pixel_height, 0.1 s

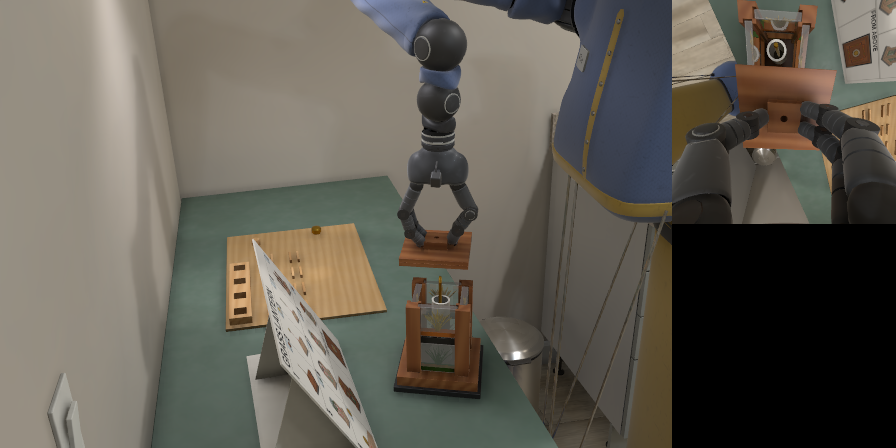R 158 598 1242, -1 100 1, -97 -2 23, 38, tips 0 -31 176, 15 30 178, -15 30 178. Base. Camera 850, -2 41 91, 100 6 0

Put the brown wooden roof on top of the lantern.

R442235256499500499485t500522492i500483495m500482495 B500500500
